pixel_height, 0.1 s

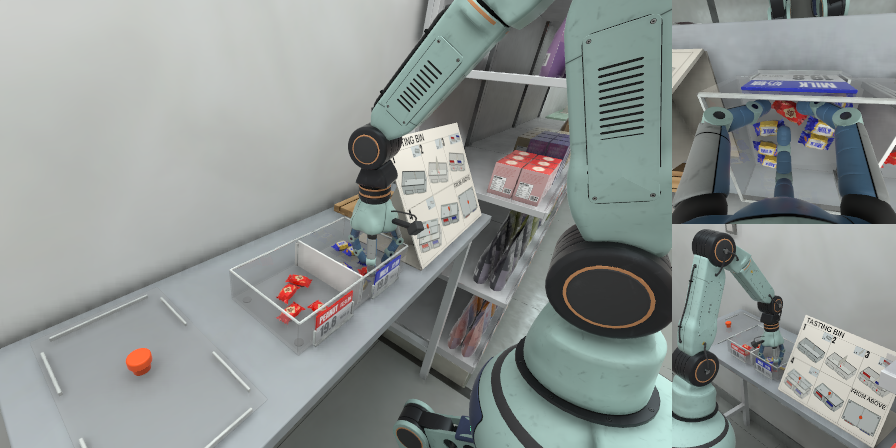R 110 375 551, 13 99 4, -94 13 -31, 34, tips 0 -26 147, 22 13 147, -22 12 147. Base. Camera 413, 4 47 88, 100 -8 0

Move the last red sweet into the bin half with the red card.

R372264030500500500501t500500500i501500500m500500500 B500500500
